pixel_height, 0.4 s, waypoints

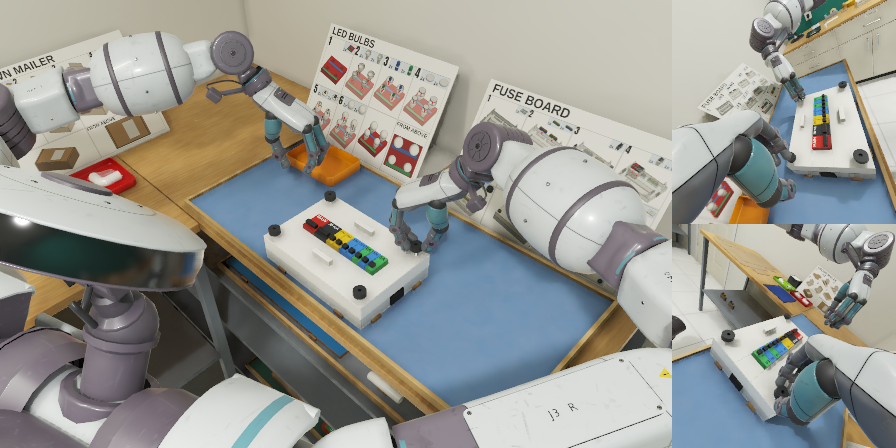R 114 719 781, 0 100 0, -89 -1 46, 13, tips 21 41 153, 34 77 155, 9 72 154. L -119 655 972, 1 100 0, -96 1 28, 33, tips 21 -31 153, 33 -85 155, 9 -84 155. Camera 824, -4 65 76, 100 6 0

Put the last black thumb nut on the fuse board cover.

R416242105500500500487t503515496i498487496m500498499 L296161170500500500499t500500500i500499500m500501500
